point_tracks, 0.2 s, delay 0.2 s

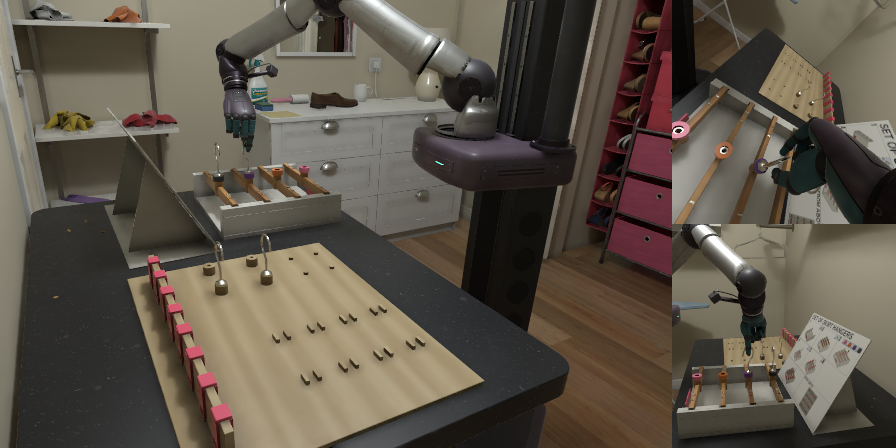R -229 -205 1274, -6 90 43, 34 43 -84, 11, tips 15 29 125, 15 65 126, 6 44 75, -10 40 66, -22 39 60. Base. Camera 1223, 3 -93 -37
0: (244.9, 96.3, 1.221)
1: (244.9, 141.6, 1.286)
2: (247.1, 145.1, 1.261)
3: (0.015, 0.029, 0.125)
4: (0.015, 0.065, 0.126)
5: (0.006, 0.044, 0.075)
6: (-0.010, 0.040, 0.066)
7: (-0.022, 0.039, 0.060)
base: (0.000, 0.000, 0.000)

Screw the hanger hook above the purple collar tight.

0: (242.0, 100.4, 1.226)
1: (249.6, 145.8, 1.290)
2: (242.3, 148.9, 1.266)
4: (0.014, 0.065, 0.126)
7: (-0.021, 0.039, 0.059)
